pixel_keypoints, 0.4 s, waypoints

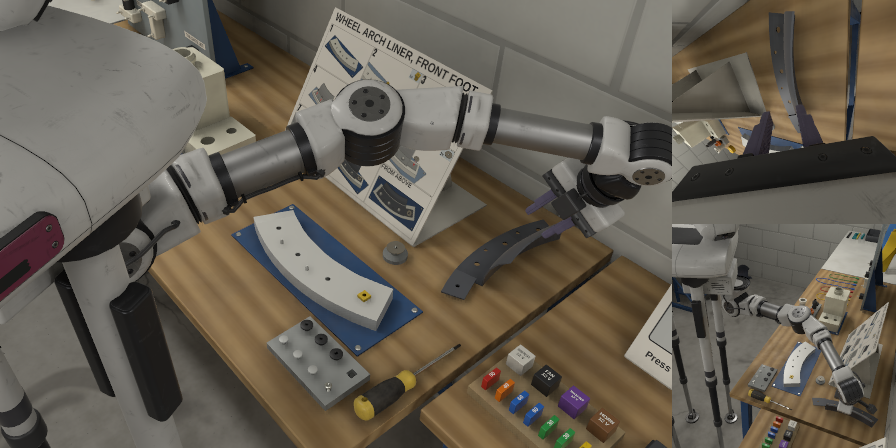R 325 -7 1044, -34 37 87, 53 83 -14, 34. Base. Camera 814, 0 -75 -66

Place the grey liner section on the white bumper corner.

R761462523700479522719522524 B500500500
